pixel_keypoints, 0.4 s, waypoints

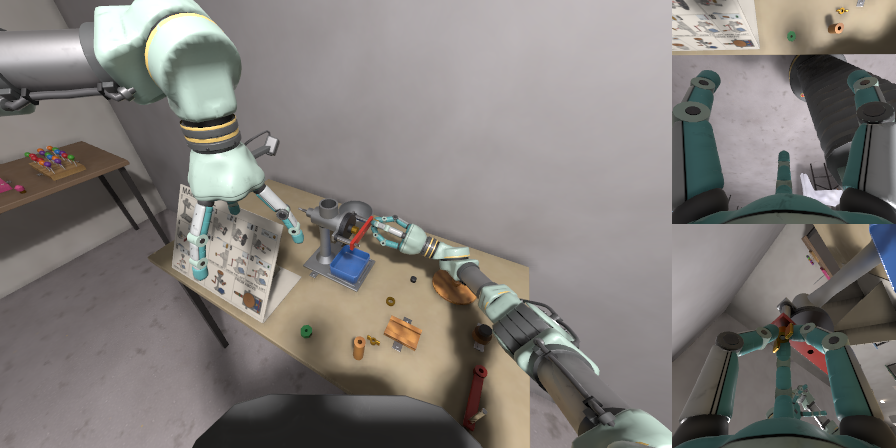R 125 2 768, -87 -40 31, -50 73 -46, 11, tips 0 -15 147, 12 6 145, -11 6 147. L -143 18 394, 0 76 65, 100 1 -1, 142, tips 0 82 147, 71 -41 147, -71 -41 147. Base. Camera 1469, 0 -76 -65

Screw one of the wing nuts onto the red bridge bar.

R576523501540497503538500499t501516492i488485491m505493496 L387412501460516501359515501 B500500500
